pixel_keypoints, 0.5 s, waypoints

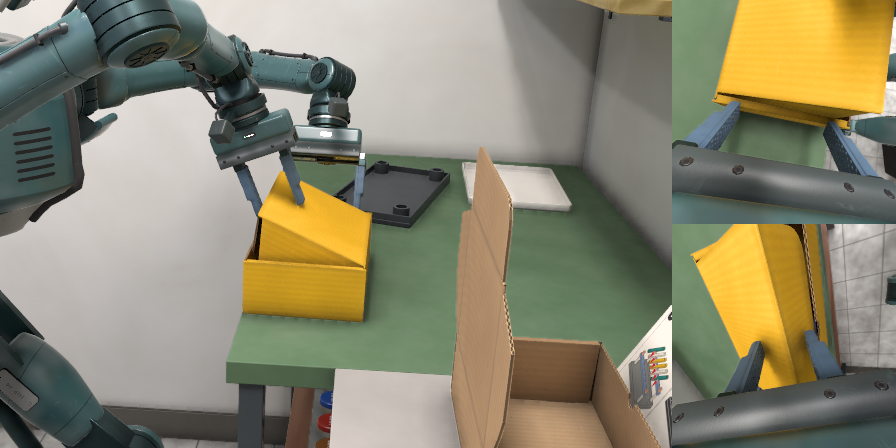R -82 -32 1258, 33 90 28, -94 29 17, 50. L -23 -33 1397, -8 97 -23, -100 -7 6, 100. Base. Camera 1293, 5 -95 -32

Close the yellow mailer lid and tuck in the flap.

R403375507461478506406504508 L491370501445474503523482503
